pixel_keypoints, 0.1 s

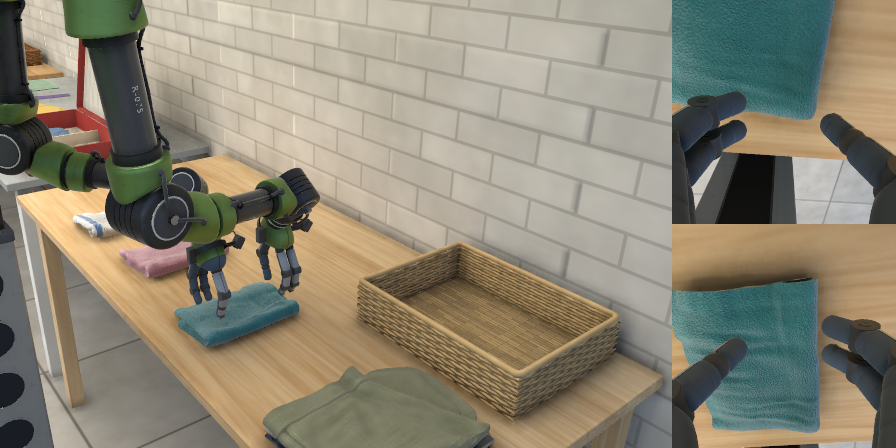R -127 120 1425, -2 91 41, 62 33 -71, 54, tips 0 -36 145, 12 35 147, -12 35 146. L -250 158 1334, -1 91 41, 62 33 -71, 53, tips 0 36 146, 12 -35 146, -12 -35 147. Base. Camera 777, 2 -91 -41

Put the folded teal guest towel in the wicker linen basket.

R440525509431589510451611507t500500500i500500500m500500500 L373556509386647508367622510t500500500i500499500m500500500
